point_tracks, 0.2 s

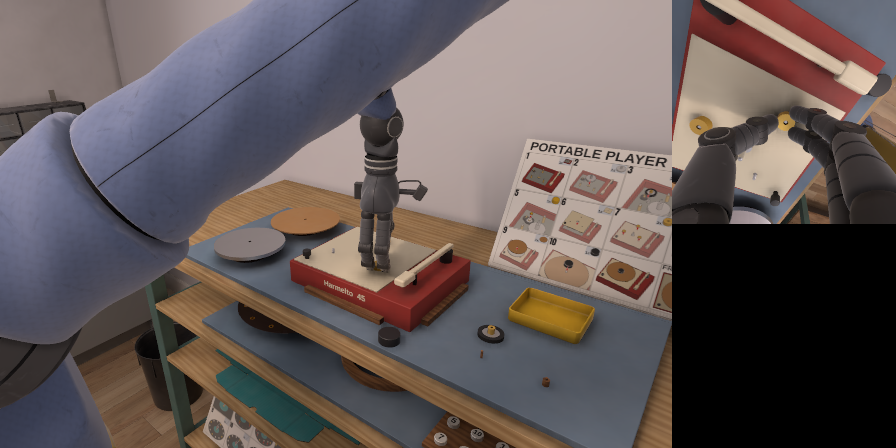R 87 67 916, 2 92 39, -31 37 -88, 13, tips 0 -19 176, 15 16 178, -15 17 178. Base. Camera 506, -3 -92 -39
0: (379.5, 199.8, 0.869)
1: (380.5, 253.3, 0.930)
2: (376.8, 260.5, 0.902)
3: (0.000, -0.019, 0.176)
4: (0.015, 0.016, 0.178)
5: (-0.015, 0.017, 0.178)
base: (0.000, 0.000, 0.000)

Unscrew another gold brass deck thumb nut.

0: (379.4, 200.4, 0.870)
1: (377.4, 255.2, 0.925)
2: (379.5, 259.7, 0.907)
3: (0.000, -0.011, 0.174)
4: (0.015, 0.011, 0.176)
5: (-0.015, 0.011, 0.176)
